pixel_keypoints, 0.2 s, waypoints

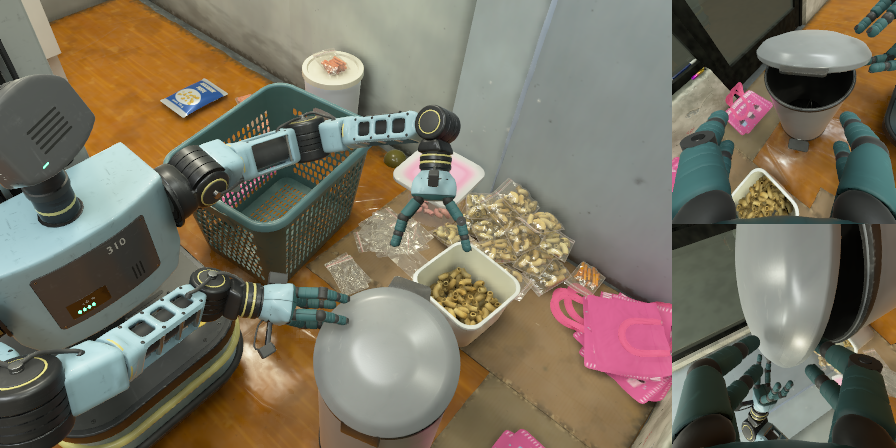R -3 154 938, 94 18 29, -34 29 90, 49, tips 19 -33 131, 19 33 131, -19 32 131, -19 -32 131. L 178 34 1006, -6 100 -1, -98 -6 21, 112, tips 19 66 131, 19 -66 131, -19 -66 131, -19 66 131. Camera 1241, 2 -66 -75

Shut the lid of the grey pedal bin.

R437610526507625533493640522t500500500i500499500m500500500r500500500 L597431500i500500500m500500500r500500500
